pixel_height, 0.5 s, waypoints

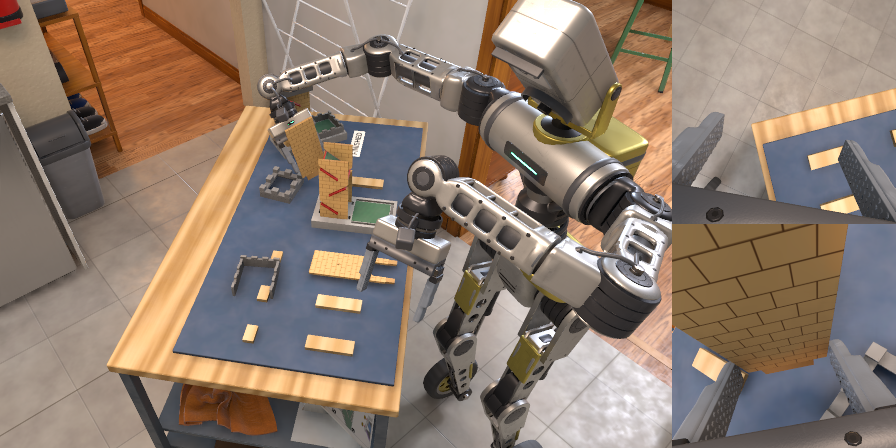R -72 885 1163, 46 76 -46, -86 26 -44, 71. L 84 708 569, -27 89 -37, -81 0 59, 95. Base. Camera 1001, 0 69 72, 100 0 0

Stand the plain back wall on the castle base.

R302168108485461512490 L390297294 B500500500
